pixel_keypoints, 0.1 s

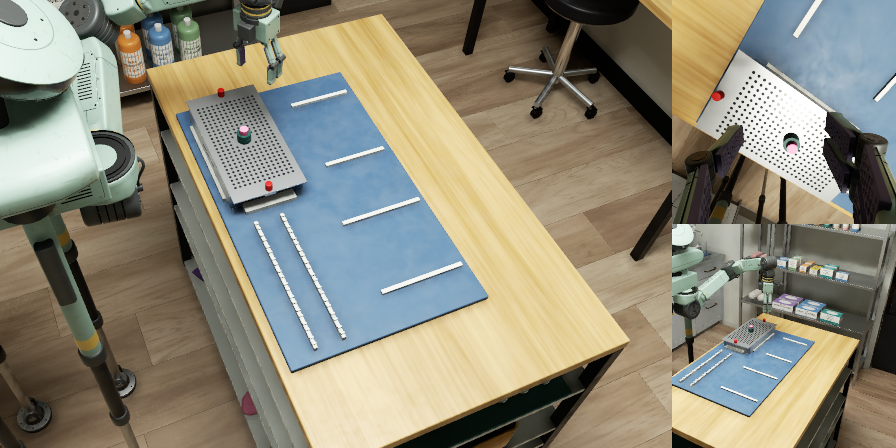R -171 -344 1614, -7 61 79, 86 44 -27, 76. Base. Camera 1289, 6 -61 -79

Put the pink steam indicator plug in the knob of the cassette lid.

R420194501399246503445277499 B500500500
